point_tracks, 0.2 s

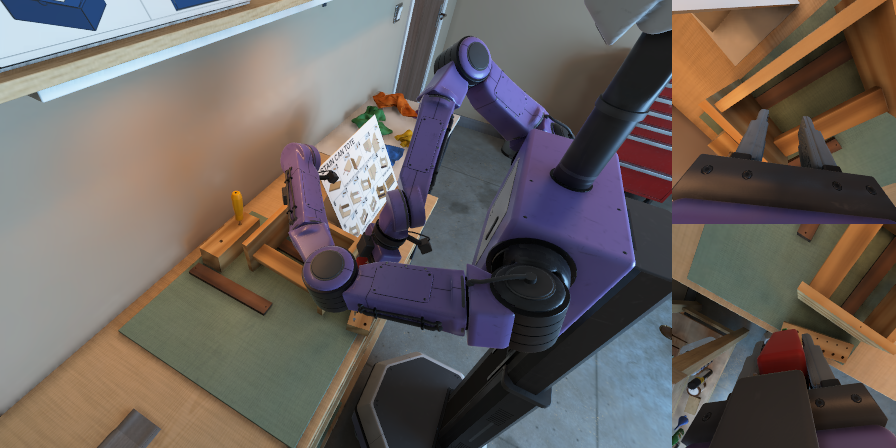R 60 117 799, -34 70 62, -19 -70 68, 46. L -99 -15 981, -8 64 77, 22 76 -61, 40. Base. Camera 874, 9 -71 -70
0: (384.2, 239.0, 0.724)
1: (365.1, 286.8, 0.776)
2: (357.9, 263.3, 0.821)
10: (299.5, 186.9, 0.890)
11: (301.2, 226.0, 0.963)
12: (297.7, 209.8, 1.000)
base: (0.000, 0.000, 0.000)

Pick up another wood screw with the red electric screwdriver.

0: (384.1, 238.6, 0.726)
1: (364.9, 284.8, 0.781)
2: (358.6, 265.0, 0.819)
10: (295.2, 190.7, 0.883)
11: (298.8, 229.5, 0.958)
12: (291.3, 213.9, 0.991)
